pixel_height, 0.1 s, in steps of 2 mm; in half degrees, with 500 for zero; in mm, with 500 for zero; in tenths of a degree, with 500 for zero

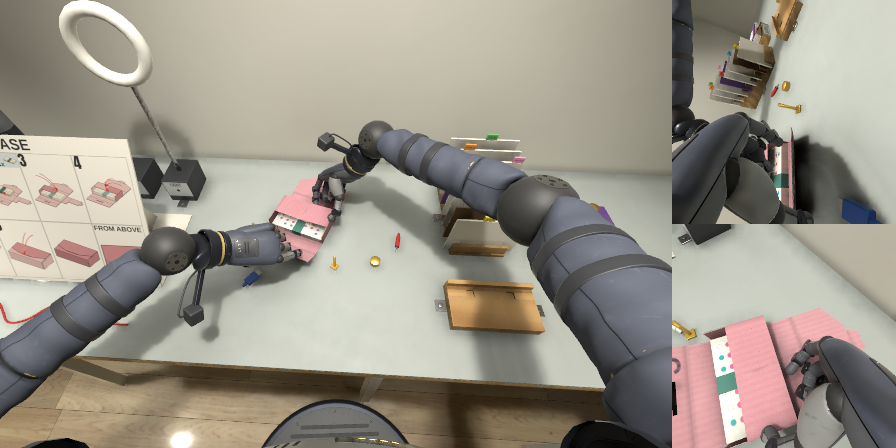R -31 585 468, -25 80 -55, -48 39 79, 41, tips 15 8 118, 15 85 118, 6 44 74, -10 40 66, -21 39 60. L -125 561 335, 11 85 51, -99 14 -2, 55, tips 15 1 124, 15 -95 126, 6 -43 74, -10 -40 66, -22 -39 60. Base. Camera 1409, 0 81 59, 100 0 0

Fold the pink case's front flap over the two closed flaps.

R322212410500500500499t499502500i499502501m500500500r500500500l501500500 L273257420511514502499t500500500i500500500m500500501r500500500l500500500 B500500500
